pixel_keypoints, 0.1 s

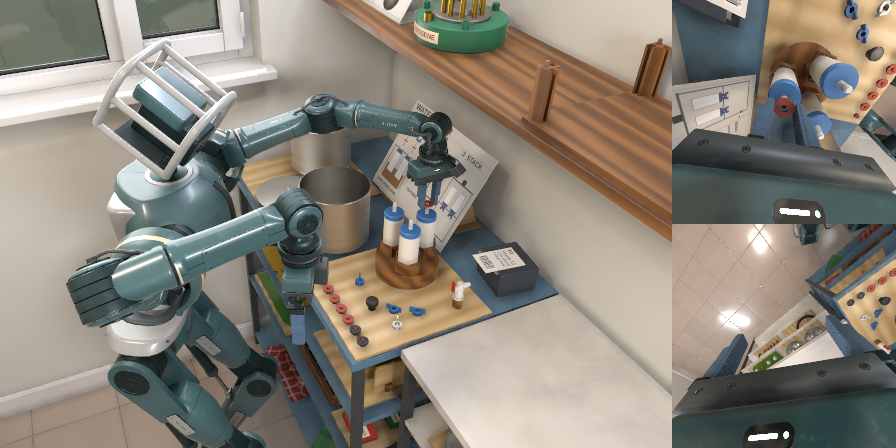R -58 151 1079, 0 81 59, 6 -59 81, 110. L 234 -58 1594, -1 80 60, -91 25 -34, 27. Base. Camera 1108, 0 -81 -59

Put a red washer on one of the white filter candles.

R464549500 L595407502584470503596465501
